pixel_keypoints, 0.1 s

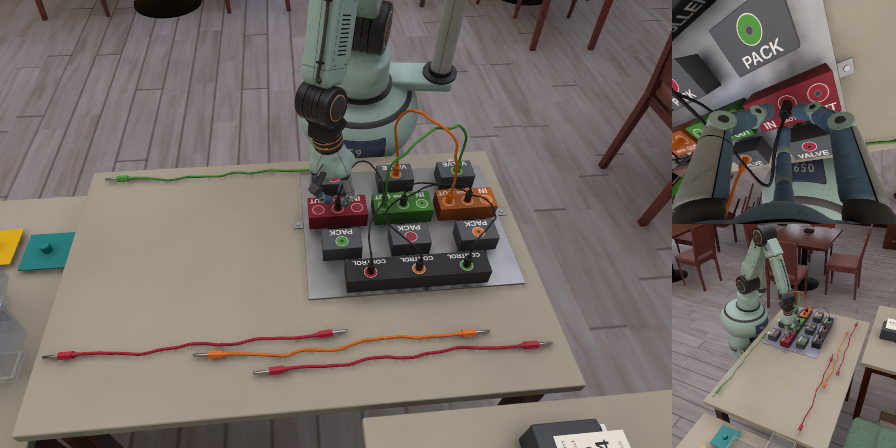R 4 -61 1097, 12 64 76, -64 -54 55, 25, tips 0 -21 146, 17 10 146, -18 10 147. Base. Camera 884, 1 -65 -76

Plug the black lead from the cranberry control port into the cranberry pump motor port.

R494396498507462500496450497t500501500i500500500m501500500 B500500500
